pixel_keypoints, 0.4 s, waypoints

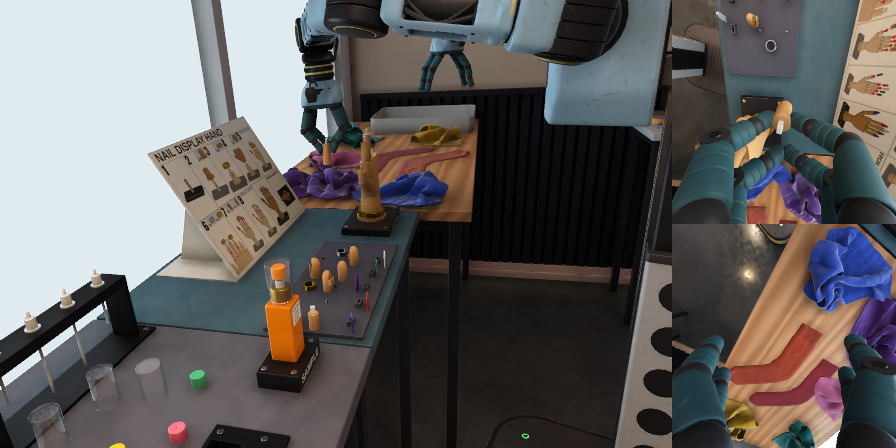R 307 -390 1385, 7 93 36, -96 16 -24, 112, tips 19 -66 131, 19 66 131, -19 66 131, -19 -66 131. L -17 -166 1051, 12 94 33, -97 3 26, 10, tips 18 11 129, 19 -15 131, -19 -5 127, -19 5 127. Base. Camera 1275, -7 -93 -36

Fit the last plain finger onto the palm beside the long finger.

R609221500629286500587293500 L509263581512345576521343580t500472483i500544464m500534472r500467472 B500500500
